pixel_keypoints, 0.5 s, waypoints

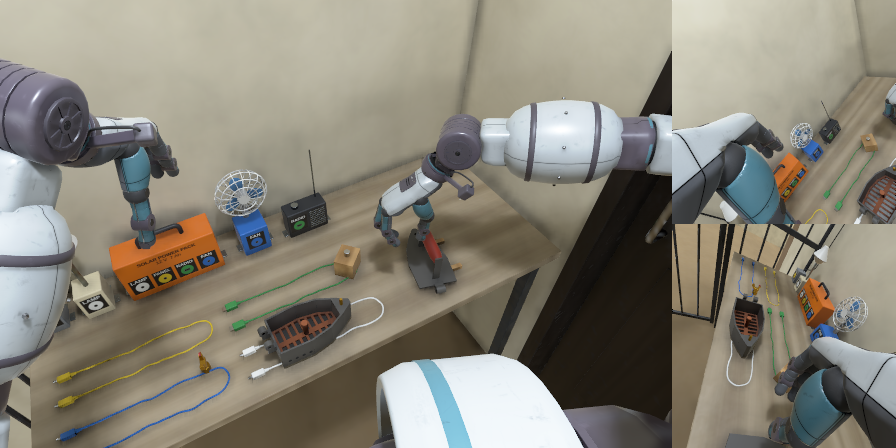R 159 23 1005, 19 68 71, -98 9 18, 36, tips 22 30 154, 34 85 155, 9 88 155. L -258 -36 648, 6 68 73, 8 72 -69, 119, tips 21 14 152, 30 -130 154, 6 -130 154. Camera 927, -6 -68 -73

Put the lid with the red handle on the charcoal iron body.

R600450549610501557578511539t500488499i499512499m500510499 L288356500312514499331414500
